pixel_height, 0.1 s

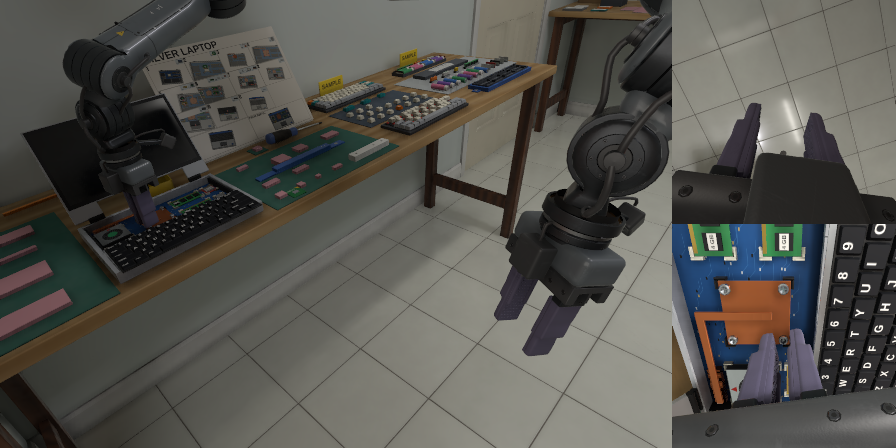R -407 412 692, 0 100 0, 82 0 -57, 14. L 179 369 326, -25 97 -7, -26 0 97, 43. Base. Camera 446, -5 55 83, 100 8 0

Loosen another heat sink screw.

R146217033500545500500 L522325077
